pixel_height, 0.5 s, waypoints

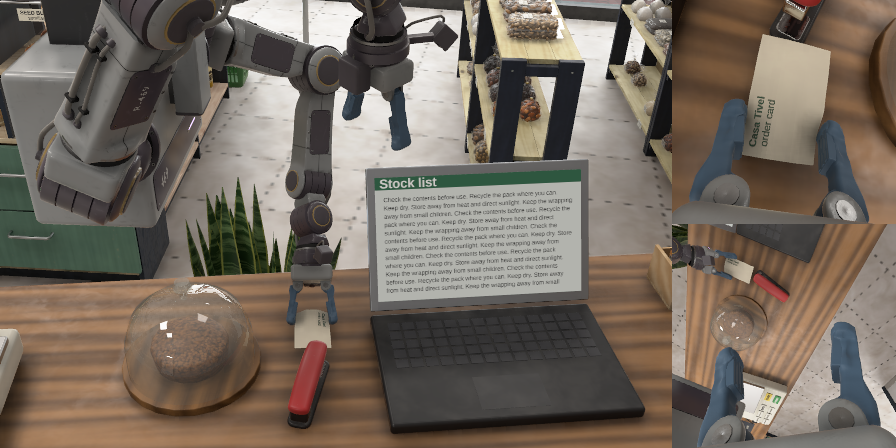R 48 410 831, 1 99 10, 64 7 -76, 72. L -41 897 1049, 2 68 -74, -100 0 -2, 58. Base. Camera 922, 0 55 83, 100 0 0

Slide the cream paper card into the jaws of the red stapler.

L312332021512503500499 B500500500
